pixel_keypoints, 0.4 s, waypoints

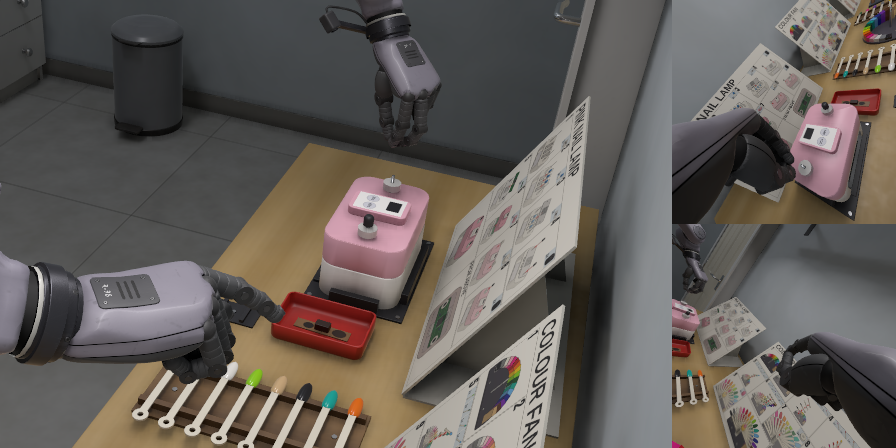R -97 109 690, 35 67 66, 84 -54 10, 0, tips 32 78 95, 26 110 122, 5 41 64, -11 37 59, -27 36 54. L 84 -128 1305, -9 84 54, -57 -49 66, 4, tips 15 -37 124, 21 -53 125, 5 -59 125, -12 -43 56, -28 -40 51. Base. Camera 759, 10 -84 -53

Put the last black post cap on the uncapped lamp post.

R296562500t500501500i500500500m500500500r500500500l500500500 L571269497556380495563389497t501490496i500504499m500506498r500500500l500500500 B500500500
